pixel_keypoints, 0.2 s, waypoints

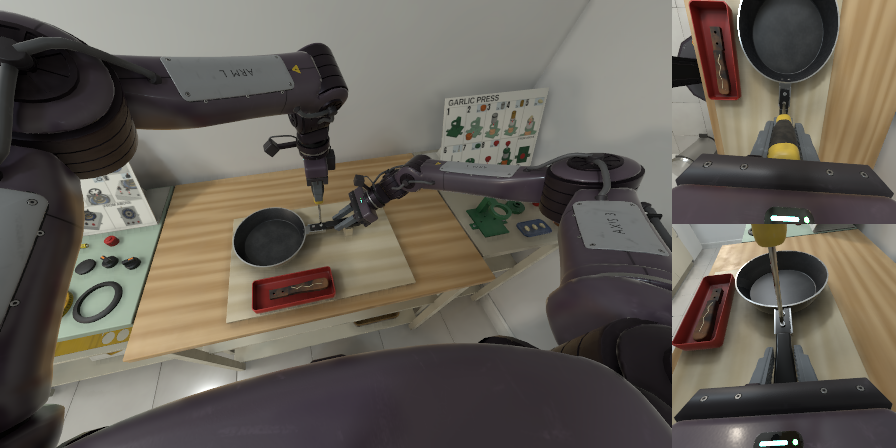R 7 -5 703, -76 50 42, -19 -79 59, 28. L -47 -84 579, 0 60 80, -15 -79 59, 29. Base. Camera 632, 0 -60 -80

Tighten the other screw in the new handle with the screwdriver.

R532465500502500512501492489 L477391499479446483483453516 B500500500
